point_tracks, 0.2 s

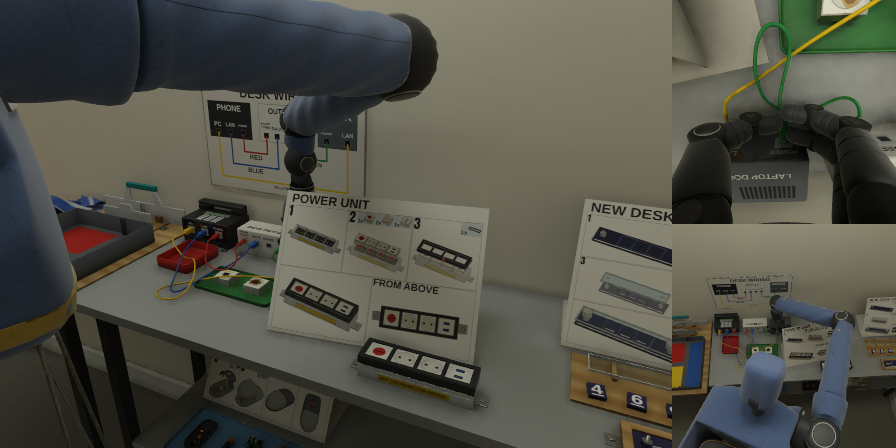R -77 93 1231, 2 92 40, -85 -19 49, 1, tips 0 -14 159, 15 5 160, -15 14 161. Base. Camera 593, 0 -92 -38
0: (302.6, 216.0, 1.182)
1: (308.3, 260.0, 1.226)
2: (301.7, 258.2, 1.236)
3: (0.000, -0.014, 0.159)
4: (0.015, 0.005, 0.160)
5: (-0.015, 0.014, 0.161)
base: (0.000, 0.000, 0.000)

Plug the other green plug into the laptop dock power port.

0: (302.8, 215.9, 1.183)
1: (308.4, 260.0, 1.226)
2: (301.8, 258.1, 1.236)
3: (0.000, -0.003, 0.153)
4: (0.015, -0.002, 0.155)
5: (-0.015, 0.005, 0.156)
